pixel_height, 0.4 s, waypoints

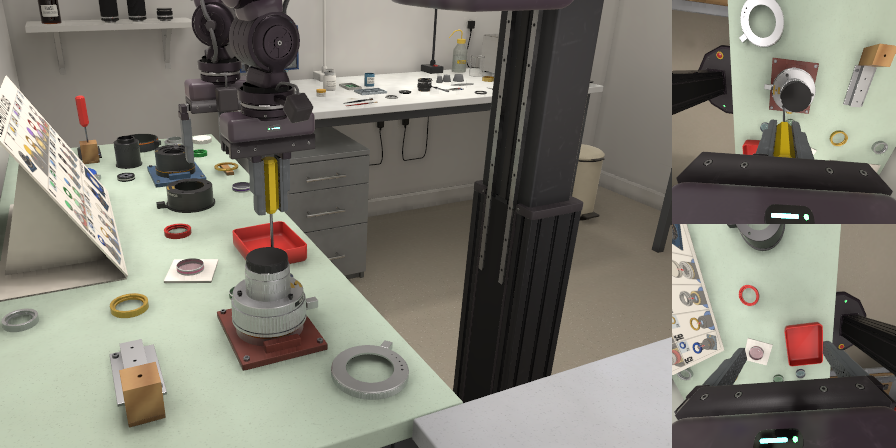R -186 296 985, 0 100 0, 91 0 41, 110. L -84 292 734, 0 100 0, -90 0 -43, 20. Base. Camera 471, 0 40 92, 100 -1 0

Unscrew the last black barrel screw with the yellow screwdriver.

R224150174500500500500 L270202178501609500480 B500500500
